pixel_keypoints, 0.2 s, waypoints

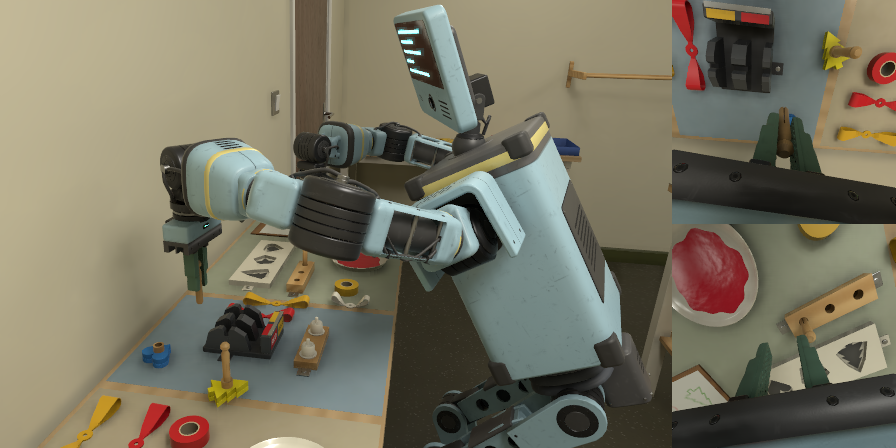R -60 10 1330, -1 94 34, -41 30 -86, 30. L -244 101 916, -2 94 33, -29 31 -91, 14. Base. Camera 575, 2 -94 -34

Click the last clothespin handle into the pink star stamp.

R476437500480500500471509500 L358486500359586507364580494 B501519500
